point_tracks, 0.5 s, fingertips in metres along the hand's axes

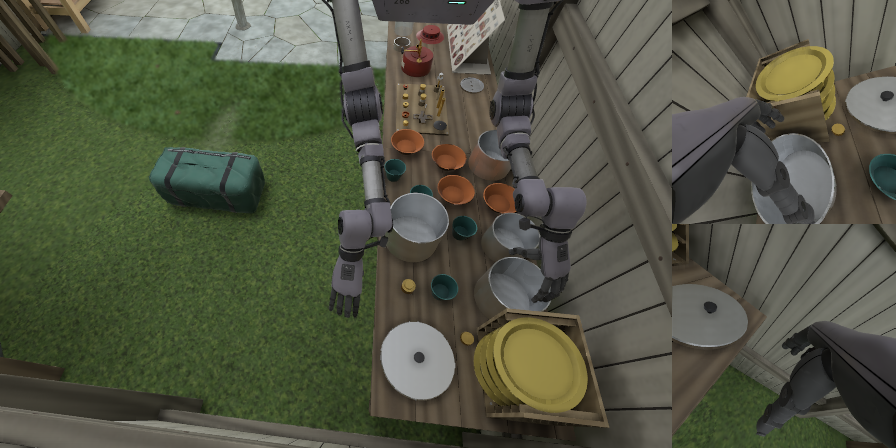R 48 193 915, 1 51 86, -12 85 -51, 96, tips 15 -12 123, 26 105 124, 5 106 125, -16 106 122, -40 102 103. L 504 138 869, -17 47 87, -29 -86 41, 96, tips 15 22 118, 27 -111 121, 5 -112 122, -17 -112 118, -41 -107 99. Base. Camera 1867, -2 -51 -86
0: (353.8, 276.0, 0.812)
1: (353.9, 272.7, 0.945)
2: (350.2, 312.5, 0.886)
3 thumb: (0.015, -0.012, 0.123)
4 index: (0.026, 0.105, 0.124)
5 middle: (0.005, 0.106, 0.125)
6 ring: (-0.016, 0.106, 0.122)
7 little: (-0.040, 0.102, 0.103)
10: (558.5, 257.7, 0.765)
11: (512.9, 255.2, 0.893)
12: (536.1, 295.6, 0.845)
13 thumb: (0.015, 0.022, 0.118)
14 index: (0.027, -0.111, 0.121)
15 middle: (0.005, -0.112, 0.122)
16 ring: (-0.017, -0.112, 0.118)
17 little: (-0.041, -0.107, 0.099)
base: (0.000, 0.000, 0.000)

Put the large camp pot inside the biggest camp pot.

0: (353.9, 276.0, 0.812)
1: (354.0, 272.7, 0.945)
2: (350.3, 312.5, 0.886)
10: (550.7, 266.4, 0.824)
11: (505.7, 263.4, 0.948)
12: (530.4, 300.5, 0.905)
13 thumb: (0.015, 0.012, 0.121)
14 index: (0.026, -0.110, 0.121)
15 middle: (0.005, -0.111, 0.123)
16 ring: (-0.017, -0.113, 0.118)
